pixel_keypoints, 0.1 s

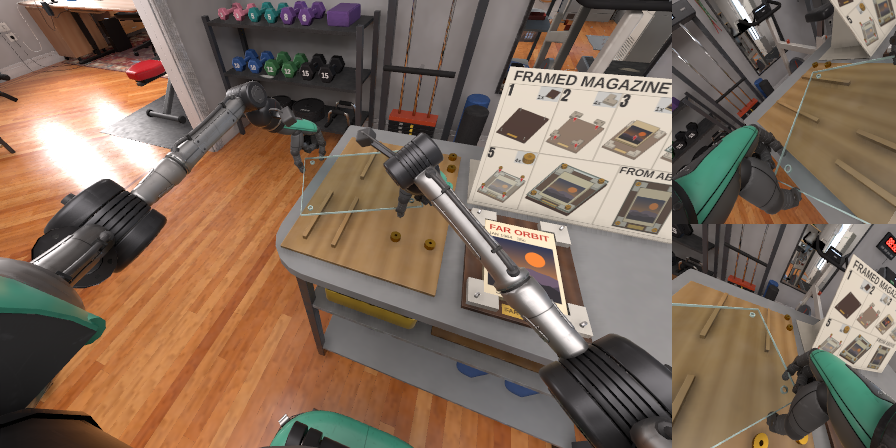R 162 -44 593, -5 57 82, 71 -56 43, 32, tips 15 14 124, 16 79 125, 6 44 74, -10 40 66, -21 39 60. L -63 -162 707, 15 71 69, -70 57 -43, 32, tips 15 -14 125, 15 -79 126, 7 -44 74, -10 -41 66, -21 -39 60. Base. Head 19 42. Camera 1296, -4 -66 -75

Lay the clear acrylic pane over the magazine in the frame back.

R589406500566476502578459498t500500500i501497501m500500500r500500500l500500500 L465338500470411504481401495t506494500i500501499m500500500r500500500l500500500 B498494507 E500499
